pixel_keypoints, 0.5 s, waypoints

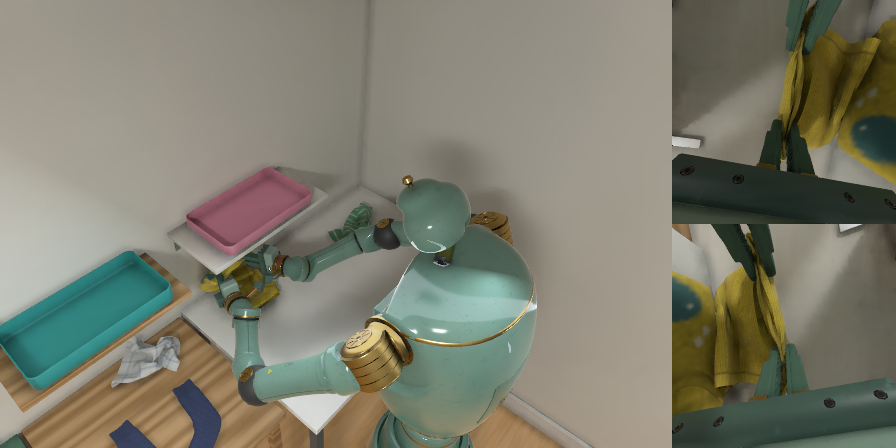R -296 109 1653, -93 -15 34, -9 -79 -60, 7. L -362 166 1594, -53 -47 70, 9 79 60, 8. Base. Camera 2106, 1 -74 -67

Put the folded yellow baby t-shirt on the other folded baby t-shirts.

R451580495420577499419570503 L408630494395604498393597502 B500500500
